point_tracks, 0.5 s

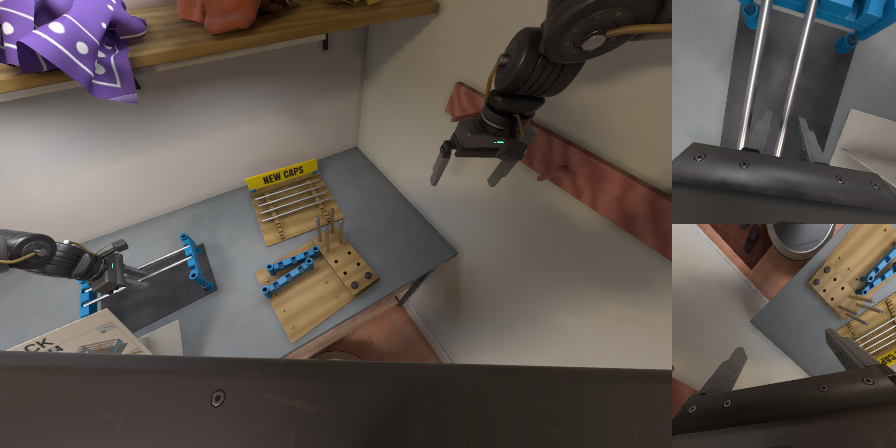R 265 -93 472, 0 57 82, -100 -2 1, 110. L -608 175 715, 22 44 87, 52 70 -49, 33. Base. Head 1 54. Camera 775, 0 -57 -82
0: (497.2, 124.6, 0.373)
1: (495.0, 178.6, 0.471)
2: (431.6, 177.7, 0.473)
10: (97.6, 268.7, 0.610)
11: (141.8, 285.9, 0.702)
12: (139.9, 272.0, 0.728)
base: (0.000, 0.000, 0.000)
head: (0.025, 0.950)

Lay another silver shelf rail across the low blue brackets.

0: (497.6, 124.8, 0.373)
1: (495.3, 178.8, 0.471)
2: (431.9, 177.8, 0.472)
10: (99.8, 255.0, 0.586)
11: (145.2, 275.8, 0.677)
12: (142.5, 258.7, 0.707)
